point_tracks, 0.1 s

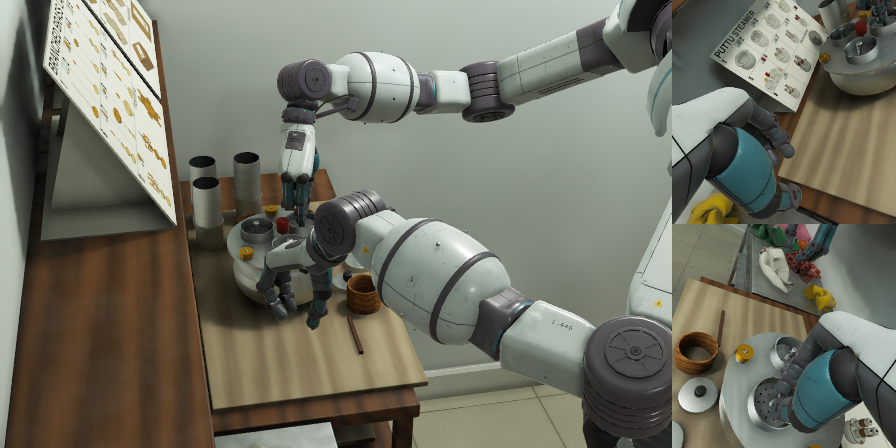R -68 -25 1975, 0 86 51, -24 50 -83, 0, tips 21 43 153, 24 70 156, 9 55 81. L -60 142 1630, 0 85 52, 81 31 -50, 33, tips 22 -31 153, 34 -84 155, 9 -84 154. Base. Camera 1174, 1 -85 -52
0: (298.8, 155.2, 1.914)
1: (301.2, 207.6, 1.984)
2: (298.5, 212.6, 1.967)
3: (0.021, 0.043, 0.153)
4: (0.024, 0.070, 0.156)
5: (0.009, 0.055, 0.081)
10: (296.5, 248.2, 1.568)
11: (310.7, 316.8, 1.617)
12: (284.8, 305.3, 1.644)
13: (0.022, -0.031, 0.153)
14: (0.034, -0.084, 0.155)
15: (0.009, -0.084, 0.154)
base: (0.000, 0.000, 0.000)

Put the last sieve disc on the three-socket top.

0: (298.9, 158.5, 1.917)
1: (301.3, 210.7, 1.987)
2: (298.5, 215.7, 1.971)
3: (0.022, 0.051, 0.151)
4: (0.025, 0.062, 0.153)
10: (296.2, 248.2, 1.568)
11: (310.7, 316.7, 1.617)
12: (284.8, 305.3, 1.644)
14: (0.034, -0.085, 0.155)
15: (0.009, -0.084, 0.155)
